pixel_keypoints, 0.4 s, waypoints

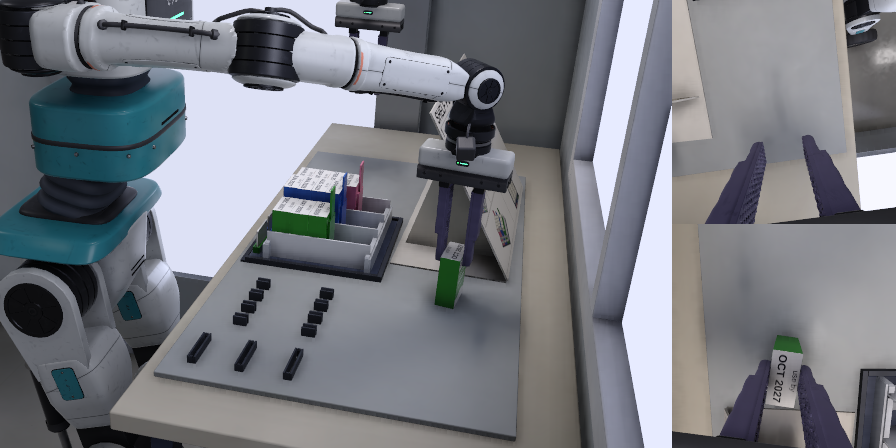R 177 44 1220, -5 91 42, -93 -19 30, 29. L 59 -277 1648, -5 91 42, -97 -14 18, 40. Base. Camera 632, 5 -91 -42

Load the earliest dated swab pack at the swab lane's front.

R617361475624480478593475472 L531205499514292500543297500 B500500500
